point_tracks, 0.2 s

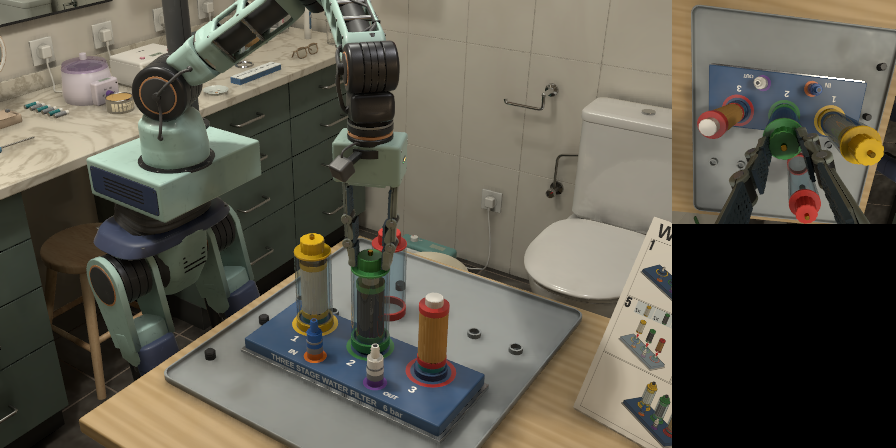R 51 41 1180, 2 89 46, -97 -10 23, 36. Base. Camera 794, -2 -88 -47
0: (369.4, 177.0, 1.124)
1: (388.1, 253.1, 1.173)
2: (351.0, 249.0, 1.186)
base: (0.000, 0.000, 0.000)

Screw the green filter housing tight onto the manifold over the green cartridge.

0: (370.0, 177.4, 1.125)
1: (382.7, 256.7, 1.166)
2: (357.4, 246.1, 1.196)
